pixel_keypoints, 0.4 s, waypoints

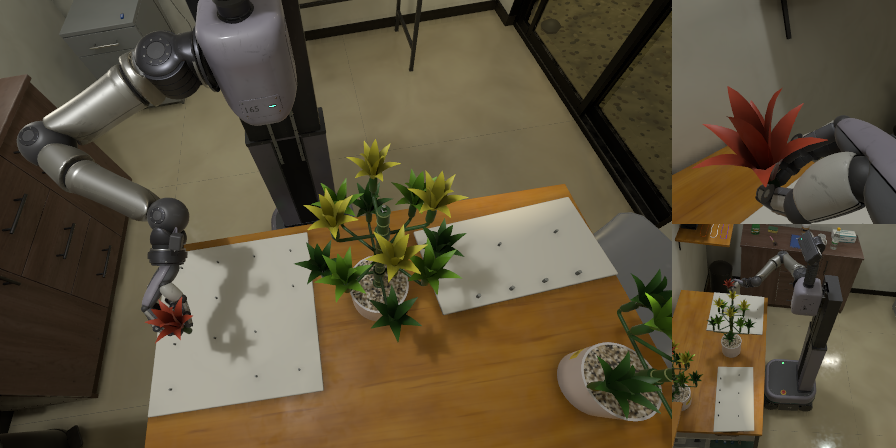R -278 185 610, 58 80 12, -78 59 -21, 6, tips 13 29 104, 19 46 105, 6 49 105, -9 36 47. Base. Camera 807, -9 -47 -88

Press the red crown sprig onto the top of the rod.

R329513309384605314373617317t501507498i500497499m500496498r500500500 B500500500
